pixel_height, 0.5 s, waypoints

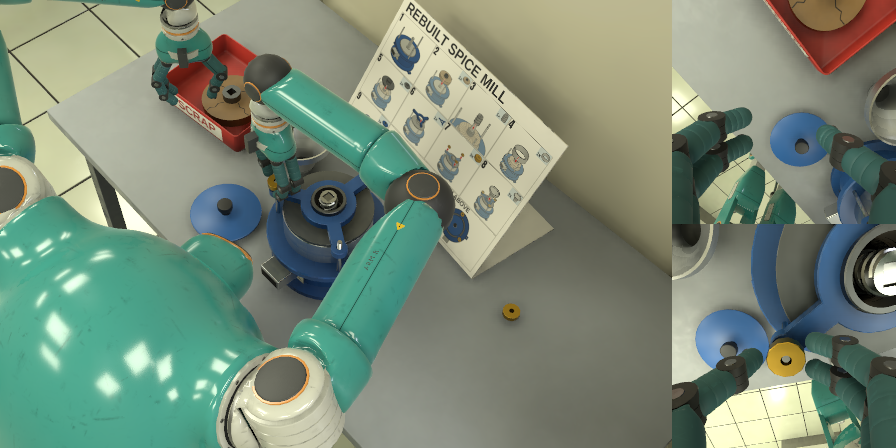R -87 1210 931, 0 100 -1, 54 -1 -84, 32, tips 0 -25 145, 12 24 147, -12 24 146. L -236 1180 1095, 0 100 1, 100 0 7, 49, tips 0 34 145, 12 -32 147, -12 -32 146. Base. Camera 1382, 1 82 57, 100 -1 0

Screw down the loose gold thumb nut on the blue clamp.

R275177174500503500492t500505500i500495500m500496500 L190091203500501500501t500500500i500500499m500500500 B500500500
